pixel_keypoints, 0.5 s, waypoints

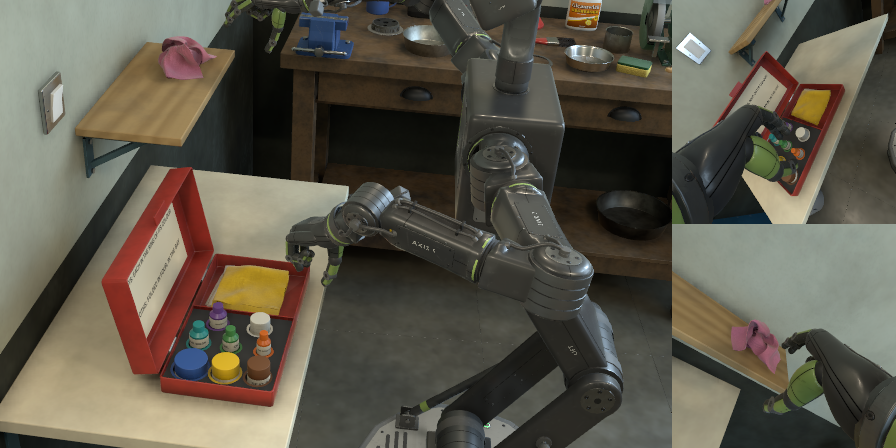R -188 -414 2025, -54 67 51, -83 -53 -19, 88, tips 15 -5 124, 24 98 126, 6 98 126, -10 40 66, -21 39 60. L -37 79 1581, -12 80 58, 70 48 -52, 39, tips 15 -20 125, 23 -74 125, 6 -74 125, -10 -40 66, -22 -40 59. Base. Camera 1965, 5 -85 -53

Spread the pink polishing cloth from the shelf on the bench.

R427186466420274467377232467t500500500i500500500m500500500r500500500l501500500 L485482500491583499465554501t500500500i500501500m500500500r500500500l500500499 B500500500
